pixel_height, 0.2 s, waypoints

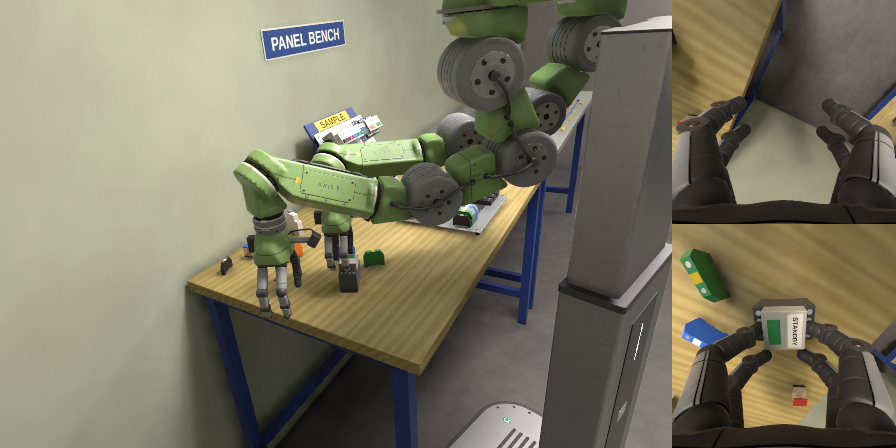R -44 542 943, 0 100 0, -16 0 -99, 41, tips 19 -28 147, 18 29 148, -18 24 147, -18 -23 146. L -156 484 722, 0 100 0, -12 0 -99, 84, tips 18 50 147, 18 -50 147, -18 -49 147, -18 49 147. Base. Camera 614, -4 42 90, 99 10 0

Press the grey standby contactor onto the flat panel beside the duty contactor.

R341260071500500500484t500519493i500474490m500478491r500521491 L282295130500500500501t500500500i500499500m500500500r500500500 B500500500
